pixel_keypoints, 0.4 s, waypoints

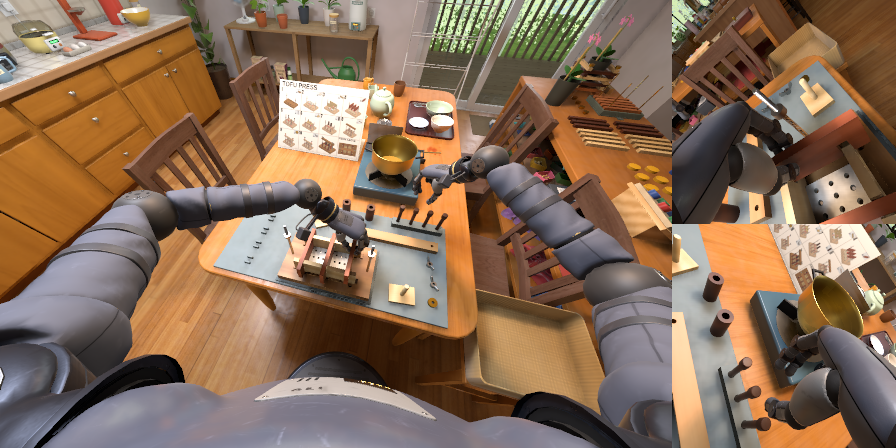R 278 -90 709, 0 59 81, -50 -70 51, 34, tips 15 22 125, 24 71 125, 6 71 126, -10 40 66, -21 39 59. L 50 72 659, 12 63 77, -96 -11 25, 7, tips 16 -35 125, 24 -57 126, 7 -57 125, -10 -43 56, -22 -42 51. Base. Camera 700, 0 -59 -81

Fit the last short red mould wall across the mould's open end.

R600411500591463503581449497t500500500i500500501m500500500r500499500l500500500 L513501513513537510518538513t503479492i498510496m498509495r500500500l500500500
